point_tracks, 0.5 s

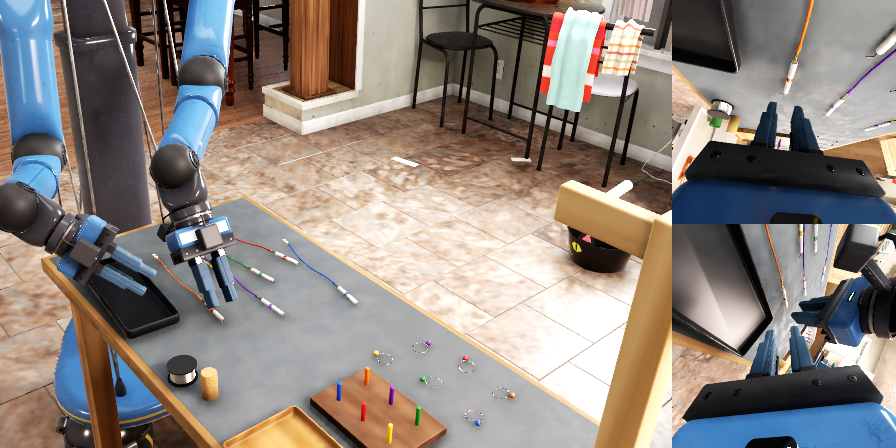R -306 89 1171, 83 52 20, 53 -85 -1, 20. L -185 118 1187, 33 94 0, 79 -28 55, 22. Camera 719, 3 -88 -48
0: (74.0, 240.6, 1.147)
1: (135.6, 290.0, 1.171)
2: (149.0, 268.5, 1.171)
10: (194.9, 226.0, 1.187)
11: (231.0, 292.0, 1.198)
12: (208.2, 300.7, 1.175)

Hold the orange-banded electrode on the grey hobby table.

0: (74.1, 240.6, 1.147)
1: (135.6, 290.0, 1.172)
2: (149.0, 268.6, 1.171)
10: (195.5, 240.1, 1.200)
11: (230.9, 305.5, 1.211)
12: (208.2, 314.2, 1.188)
